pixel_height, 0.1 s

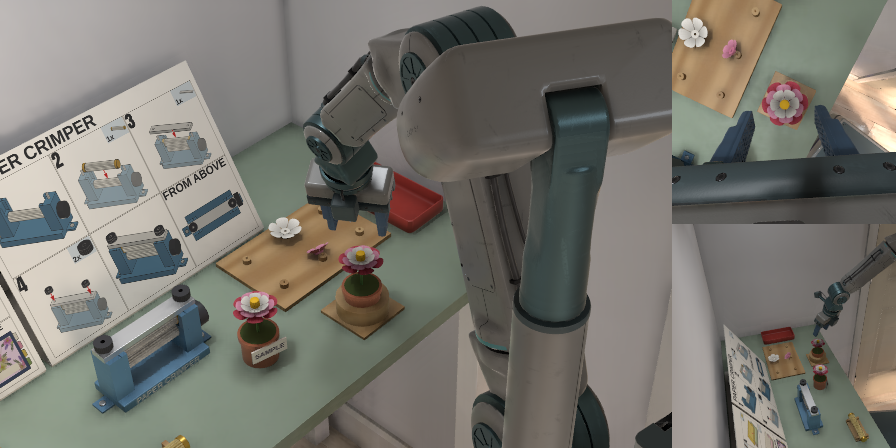R -11 979 1222, 8 94 34, 97 0 -24, 60. Camera 1158, -3 62 78, 100 4 0

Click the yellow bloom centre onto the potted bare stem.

R356217191500500500502
